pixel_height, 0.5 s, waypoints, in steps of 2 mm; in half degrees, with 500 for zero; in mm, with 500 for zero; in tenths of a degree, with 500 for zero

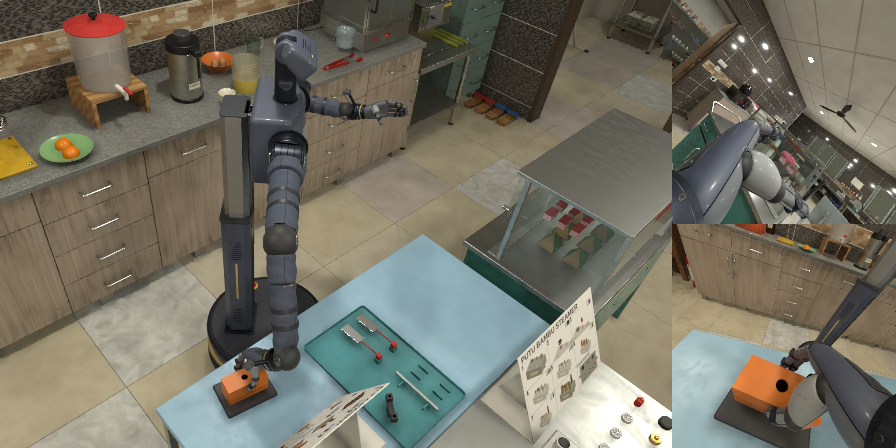R -139 1460 927, -28 94 -19, -52 2 85, 50, tips 15 10 124, 25 75 125, 8 75 124, -9 41 58, -20 38 54. L 327 1140 1934, 51 -9 -86, -80 33 -51, 96, tips 15 12 123, 21 -106 124, 4 -106 125, -13 -107 122, -28 -104 102. Base. Camera 2308, 6 67 74, 100 -9 0

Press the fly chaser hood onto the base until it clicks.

R244378422501500499486t502538491i497482496m498482495r500500499l501500500 L392115585501500500500 B500500500
